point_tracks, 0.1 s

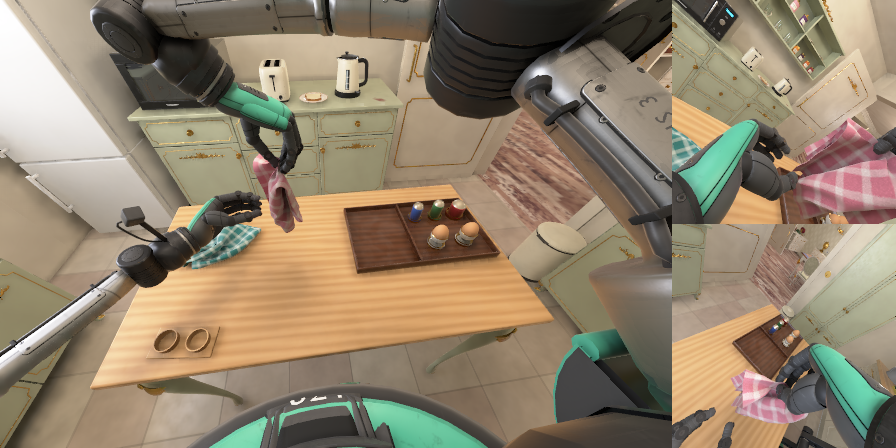R -107 -114 405, -1 68 73, 92 -28 27, 0, tips 15 44 122, 21 57 125, 4 56 123, -13 53 122, -28 55 109. L -182 -39 503, 96 -16 25, 29 70 -65, 28, tips 15 -26 124, 21 -68 125, 4 -69 125, -13 -69 122, -28 -71 109. Base. Head -8 46. Camera 565, 0 -68 -74
0: (259.7, 85.0, 0.317)
1: (270.2, 161.2, 0.403)
2: (281.1, 158.9, 0.408)
3: (0.015, 0.044, 0.122)
4: (0.021, 0.057, 0.125)
5: (0.004, 0.056, 0.123)
6: (-0.013, 0.053, 0.122)
7: (-0.028, 0.055, 0.109)
10: (194.4, 213.5, 0.473)
11: (254.4, 213.0, 0.488)
12: (253.4, 199.1, 0.519)
13: (0.015, -0.026, 0.124)
14: (0.021, -0.068, 0.125)
15: (0.004, -0.069, 0.125)
16: (-0.013, -0.069, 0.122)
17: (-0.028, -0.071, 0.109)
base: (0.000, 0.000, 0.000)
head: (-0.140, 0.804)

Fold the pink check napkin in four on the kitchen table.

0: (259.7, 85.0, 0.317)
1: (270.2, 161.2, 0.403)
2: (281.2, 158.9, 0.408)
3: (0.017, 0.056, 0.117)
4: (0.020, 0.048, 0.121)
5: (0.004, 0.055, 0.123)
10: (198.6, 211.9, 0.478)
11: (257.7, 211.1, 0.493)
12: (256.9, 198.7, 0.521)
13: (0.015, -0.029, 0.124)
14: (0.021, -0.065, 0.125)
15: (0.004, -0.065, 0.125)
16: (-0.013, -0.065, 0.122)
17: (-0.027, -0.067, 0.109)
